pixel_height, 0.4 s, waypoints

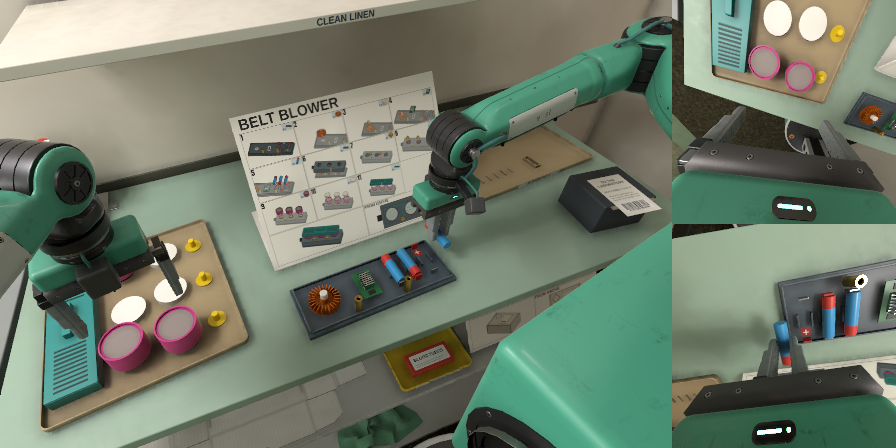R 177 550 531, 1 100 0, -91 1 -41, 16. L -287 423 289, 0 100 0, 85 0 52, 110. Base. Camera 610, -3 70 71, 100 4 0

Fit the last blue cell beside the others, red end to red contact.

R424246051500500500484 L128304187500500500500 B500500500
